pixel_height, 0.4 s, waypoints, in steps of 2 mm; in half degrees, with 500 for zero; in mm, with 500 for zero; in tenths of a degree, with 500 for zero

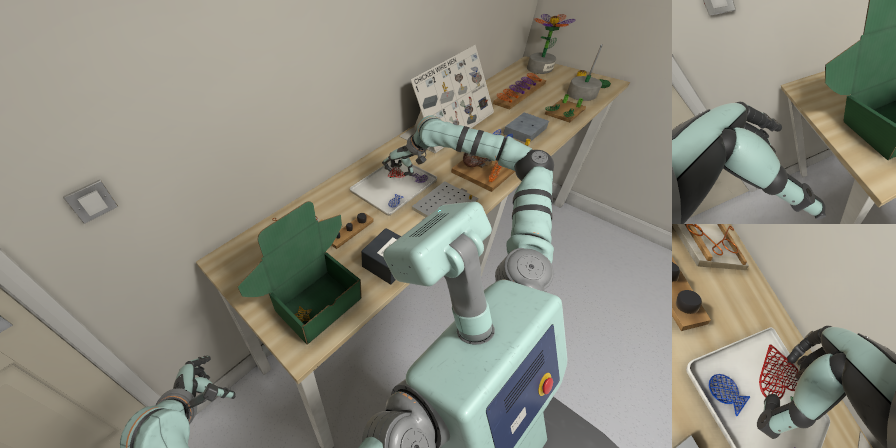R 146 775 990, 2 100 0, -86 2 51, 28, tips 13 12 91, 13 68 92, 5 38 55. L -293 724 312, 42 82 38, 67 0 -74, 61, tips 13 11 103, 13 -89 104, 5 -37 63. Base. Camera 1698, -5 71 70, 100 8 0

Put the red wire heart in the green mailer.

R390200469496501495485t500503499i501495499m500500500 L217375487500500500501t500500500i499500500m500500500 B500500500
